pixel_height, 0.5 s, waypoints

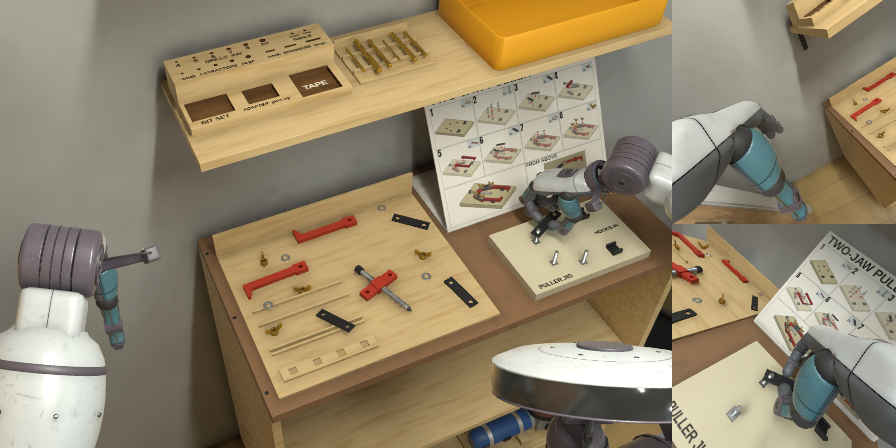R 412 1147 1098, -3 100 -1, -69 -2 72, 6, tips 24 38 134, 27 73 136, 9 56 79. L -358 878 694, 0 100 0, 40 0 -92, 119, tips 22 14 152, 30 -130 154, 6 -130 154. Base. Camera 1195, -1 72 69, 100 2 0

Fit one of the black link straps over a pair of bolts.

R542222049500500500494t502512495i502489494m500500501 L105300317 B500500500
